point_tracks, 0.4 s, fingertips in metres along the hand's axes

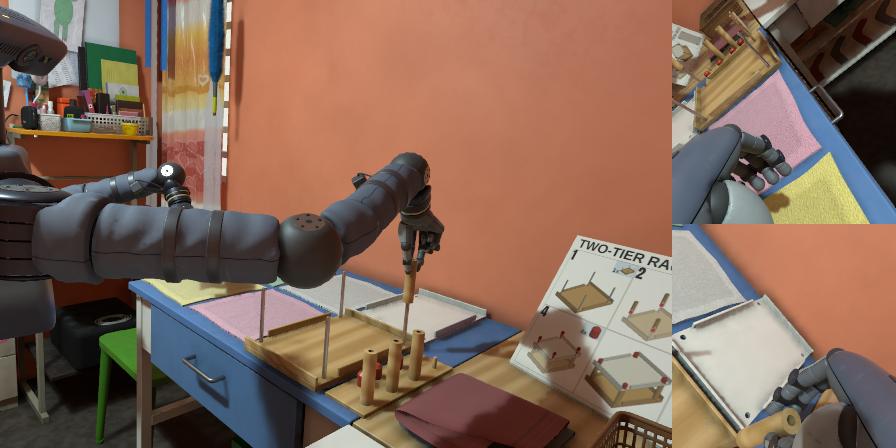R 152 84 980, -5 98 19, 46 -15 88, 12, tips 15 33 124, 24 59 125, 6 62 125, -10 42 56, -22 42 51. L -386 84 1228, -7 98 18, -70 -18 69, 50, tips 15 -15 124, 21 -79 125, 4 -79 125, -12 -80 122, -28 -82 109. Base. Camera 432, 7 -98 -18
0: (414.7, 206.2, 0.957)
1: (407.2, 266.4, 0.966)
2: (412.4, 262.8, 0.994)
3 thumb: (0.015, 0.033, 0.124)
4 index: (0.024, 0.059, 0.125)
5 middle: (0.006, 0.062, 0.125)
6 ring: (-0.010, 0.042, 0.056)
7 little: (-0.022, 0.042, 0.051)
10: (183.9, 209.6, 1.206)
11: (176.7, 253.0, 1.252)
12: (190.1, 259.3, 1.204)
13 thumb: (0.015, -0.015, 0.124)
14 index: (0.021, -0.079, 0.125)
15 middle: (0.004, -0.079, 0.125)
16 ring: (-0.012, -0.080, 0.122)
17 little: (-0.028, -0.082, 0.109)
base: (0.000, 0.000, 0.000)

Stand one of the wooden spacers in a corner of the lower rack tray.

0: (414.1, 212.0, 0.958)
1: (407.6, 271.3, 0.973)
2: (410.8, 268.9, 0.991)
3 thumb: (0.017, 0.047, 0.120)
4 index: (0.022, 0.051, 0.122)
5 middle: (0.005, 0.055, 0.122)
6 ring: (-0.010, 0.043, 0.056)
7 little: (-0.021, 0.041, 0.051)
10: (183.9, 209.5, 1.206)
11: (176.7, 253.0, 1.252)
12: (190.0, 259.3, 1.204)
